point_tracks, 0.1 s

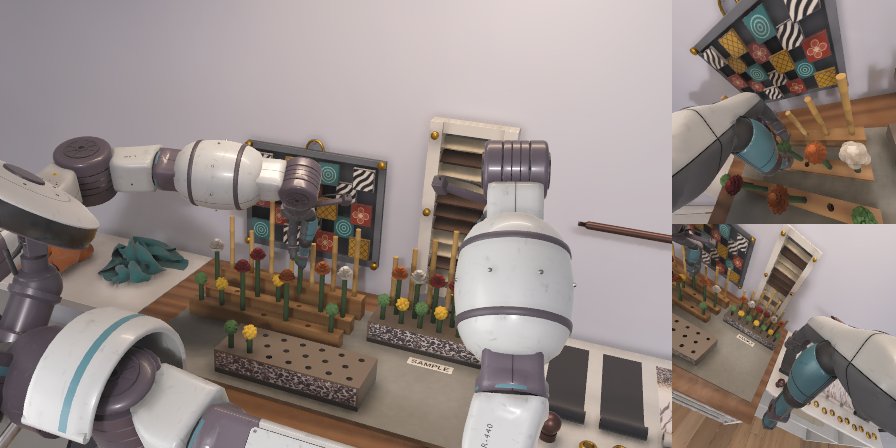R 248 91 1112, -5 93 38, 35 -34 87, 119, tips 21 -14 152, 30 130 154, 6 130 155. L -80 77 1611, -5 92 38, 15 38 -91, 17, tips 21 -40 153, 31 -79 153, 5 -76 150. Base. Camera 860, 5 -93 -38
0: (500.2, 209.9, 1.066)
1: (482.3, 298.1, 1.051)
2: (496.2, 262.8, 1.172)
3: (0.021, -0.014, 0.152)
4: (0.030, 0.130, 0.154)
5: (0.006, 0.130, 0.155)
10: (302.3, 207.9, 1.566)
11: (301.4, 259.4, 1.594)
12: (299.8, 252.7, 1.628)
13: (0.021, -0.040, 0.153)
14: (0.031, -0.079, 0.153)
15: (0.005, -0.076, 0.150)
base: (0.000, 0.000, 0.000)

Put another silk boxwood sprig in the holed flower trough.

0: (500.1, 210.2, 1.067)
1: (482.3, 298.4, 1.051)
2: (496.2, 263.1, 1.172)
10: (303.0, 188.9, 1.548)
11: (301.6, 240.0, 1.583)
12: (300.6, 236.1, 1.603)
13: (0.021, -0.048, 0.151)
14: (0.031, -0.076, 0.153)
15: (0.006, -0.073, 0.148)
